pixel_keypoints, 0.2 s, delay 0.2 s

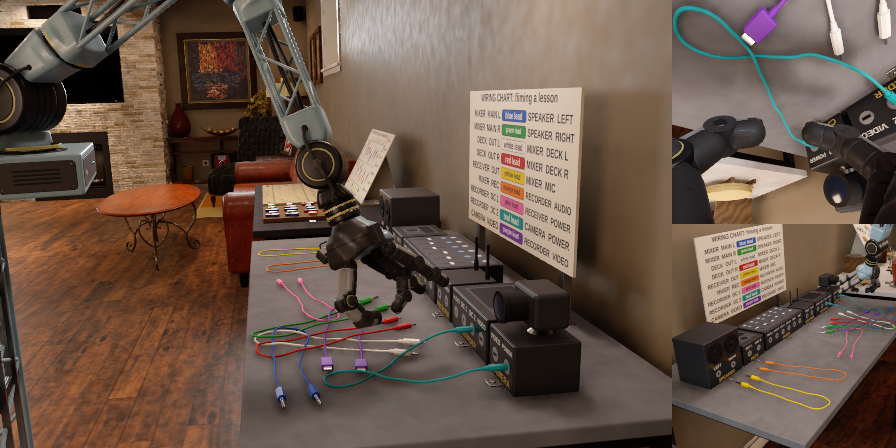R 88 155 1048, 40 91 -4, 71 -28 64, 31, tips 0 -29 158, 30 125 157, 0 26 160, -30 125 157. Camera 469, -3 -98 -20

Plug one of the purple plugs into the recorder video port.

R506535537515638532539628516t500500500i500500500m500500500r500500500
